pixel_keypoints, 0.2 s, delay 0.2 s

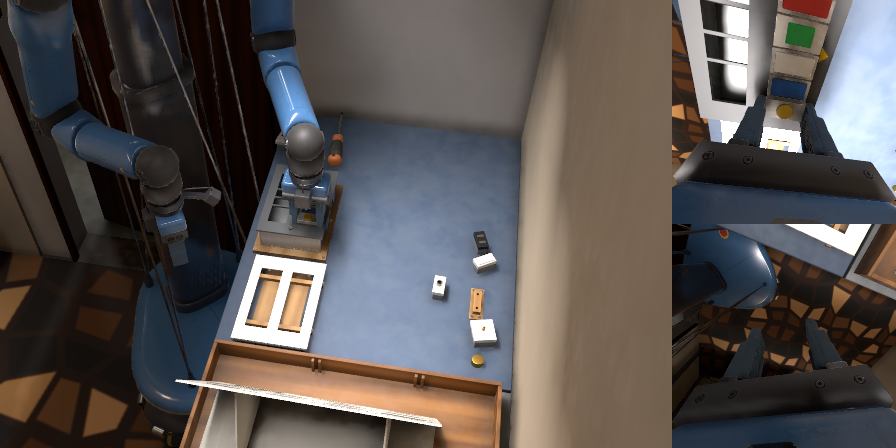R -313 46 1589, 0 66 75, 34 71 -62, 53. L -61 -14 1752, 0 66 75, 98 13 -12, 44. Base. Camera 2214, 0 -66 -75

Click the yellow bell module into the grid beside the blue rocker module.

R331472500 L470436504483496504459491504 B500500500
